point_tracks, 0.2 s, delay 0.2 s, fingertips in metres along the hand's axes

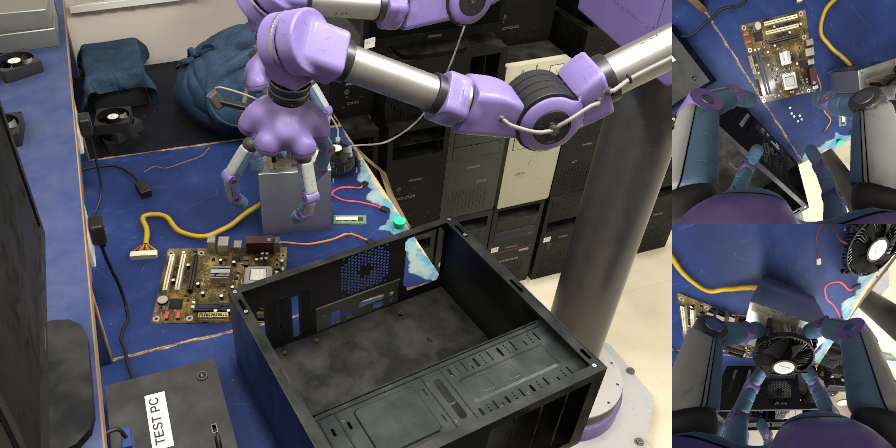R -89 -163 1356, 14 88 45, 95 2 -32, 82, tips 0 -51 178, 49 0 178, 1 51 178, -51 0 178. L -95 -58 1141, -15 70 70, -55 -64 53, 108, tips 0 64 179, 64 0 179, 0 -64 179, -64 0 179. Camera 1681, 0 -78 -63
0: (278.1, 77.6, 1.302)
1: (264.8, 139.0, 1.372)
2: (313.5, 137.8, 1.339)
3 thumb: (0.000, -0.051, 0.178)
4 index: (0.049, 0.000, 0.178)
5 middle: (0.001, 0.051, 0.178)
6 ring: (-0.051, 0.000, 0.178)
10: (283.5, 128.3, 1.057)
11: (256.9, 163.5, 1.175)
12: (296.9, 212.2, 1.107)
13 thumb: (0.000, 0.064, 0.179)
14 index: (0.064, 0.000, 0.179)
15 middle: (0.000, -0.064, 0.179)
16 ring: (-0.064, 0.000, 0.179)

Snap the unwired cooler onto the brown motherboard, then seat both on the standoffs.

0: (278.4, 78.9, 1.304)
1: (268.5, 140.1, 1.371)
2: (310.1, 139.1, 1.343)
3 thumb: (0.000, -0.028, 0.170)
4 index: (0.018, -0.001, 0.166)
5 middle: (-0.001, 0.019, 0.166)
6 ring: (-0.019, -0.001, 0.167)
10: (283.5, 128.2, 1.057)
11: (257.0, 163.4, 1.175)
12: (297.0, 212.1, 1.107)
16 ring: (-0.064, 0.000, 0.178)
